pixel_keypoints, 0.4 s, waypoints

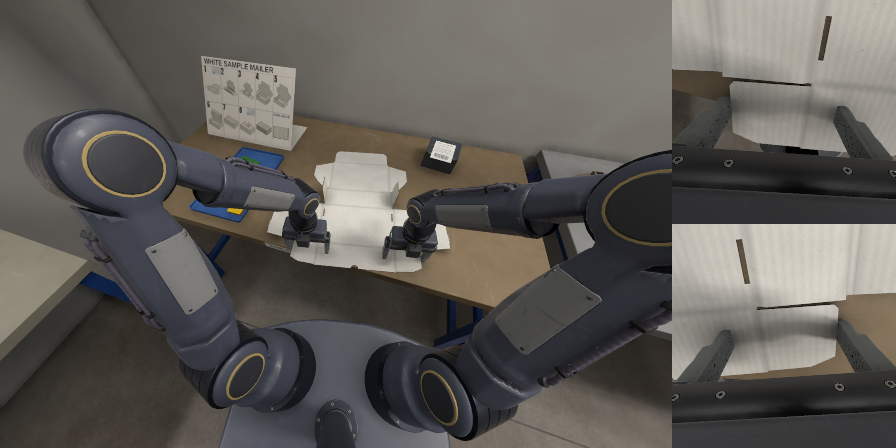R 201 96 665, 1 58 81, 99 8 -7, 102. L -84 71 682, -2 58 81, 99 9 -5, 102. Base. Head 6 54. Camera 613, 0 -58 -81

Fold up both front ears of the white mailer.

R568506475545541485585541466 L478495471493534486456524466 B500500500
